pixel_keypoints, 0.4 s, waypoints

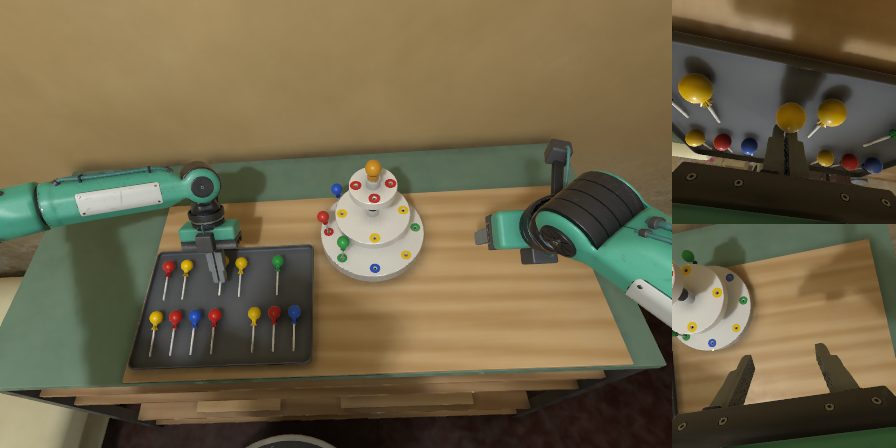R 265 19 592, 5 13 99, 100 -6 -4, 70. L -248 110 813, 6 92 39, 100 -5 -4, 2. Base. Camera 763, -7 -55 -83

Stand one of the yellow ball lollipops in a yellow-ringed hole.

R707504498640520499699516499 L390499424404572453397572453 B500500500
